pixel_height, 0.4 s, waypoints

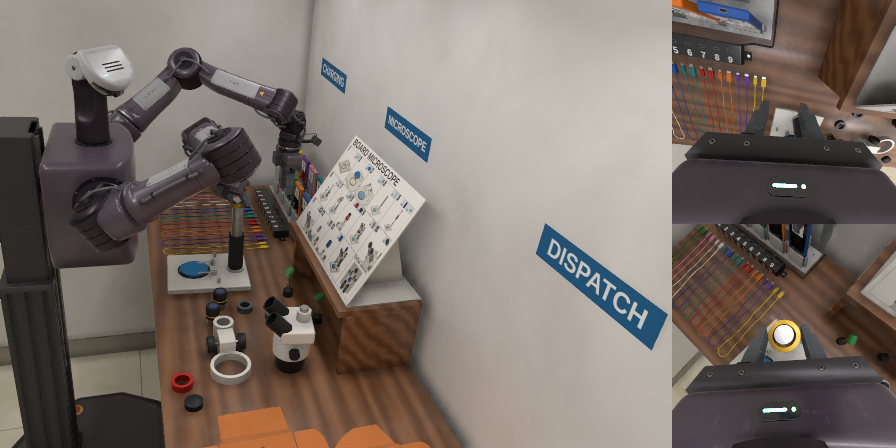R -198 691 1465, 26 79 56, 90 1 -43, 47. L -73 698 1596, 0 100 0, 39 0 -92, 42. Base. Camera 942, 5 45 89, 99 -11 0

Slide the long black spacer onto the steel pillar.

R236217192500500500485 L285187244
